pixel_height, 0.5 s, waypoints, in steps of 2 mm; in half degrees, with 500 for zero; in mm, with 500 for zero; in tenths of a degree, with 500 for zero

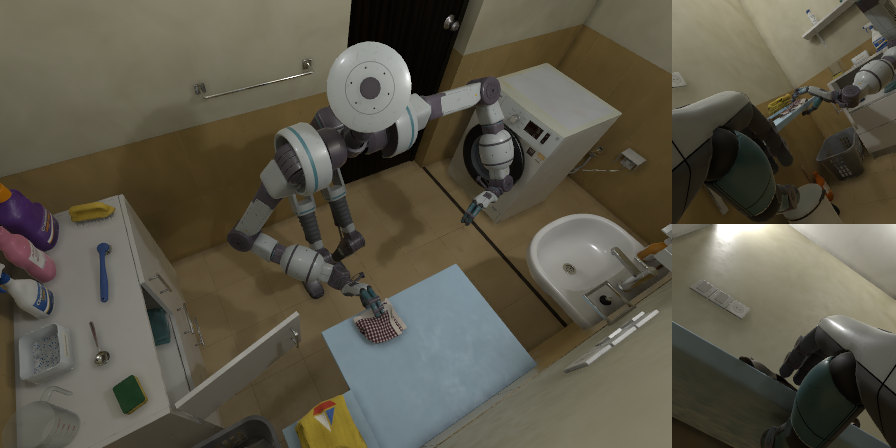R 235 1251 465, 50 12 -86, 6 -99 -10, 68, tips 21 14 154, 30 102 155, 6 102 154. L 703 1289 951, -44 76 -48, 50 65 58, 24, tips 21 -36 153, 30 -80 154, 6 -81 154. Base. Camera 2055, 5 82 57, 100 -6 0

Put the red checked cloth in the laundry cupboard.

R376314398500500500469t500516500i500485500m500485500 Lt500500500i500499500 B500500500
